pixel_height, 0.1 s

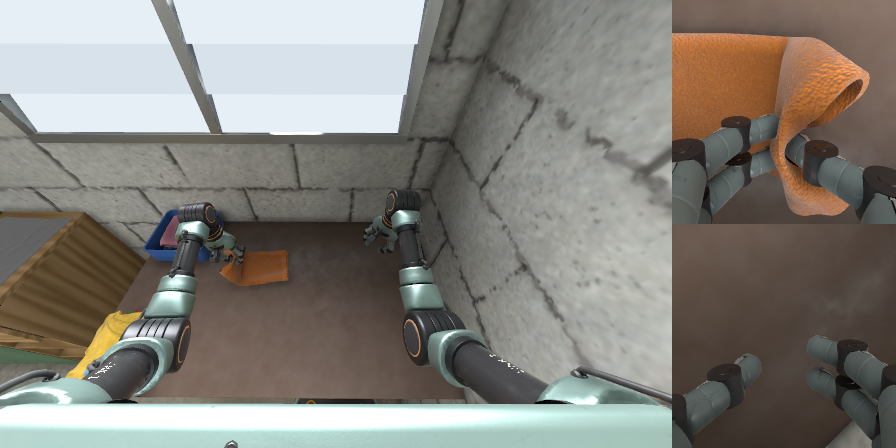R 138 651 446, -17 98 10, -69 -19 70, 29, tips 0 -24 146, 12 23 147, -12 23 147. L -357 689 409, 8 100 0, -99 8 -10, 0, tips 0 8 142, 12 -9 144, -12 -9 144. Base. Head 0 50. Camera 768, 0 77 64, 100 0 0

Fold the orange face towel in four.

R374244117500500500501t500500500i500500500m500501500 L236259079500500503500t500477486i500519491m500519491 B500500500 E500500
